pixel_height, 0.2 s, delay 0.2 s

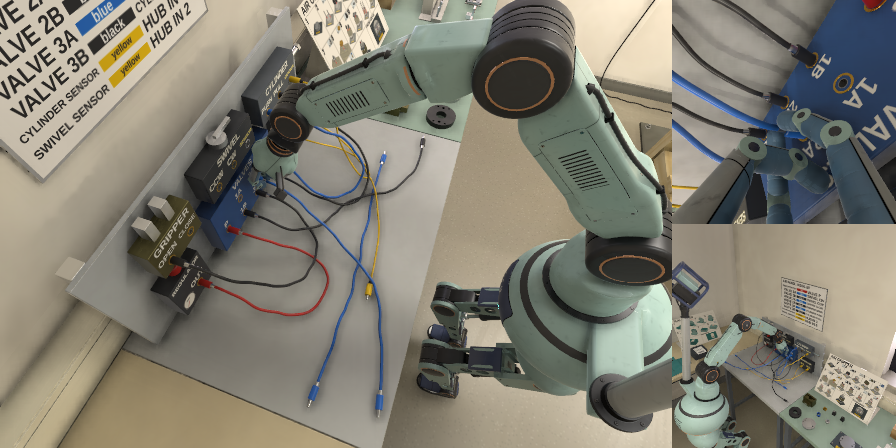R -159 680 523, -38 91 14, -86 -41 31, 16, tips 0 28 102, 9 -4 145, -9 -4 144. Base. Camera 787, 1 86 51, 100 -1 0

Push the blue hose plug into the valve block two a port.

R268180107501500501501t500500500i491512500m507515501 B500500500
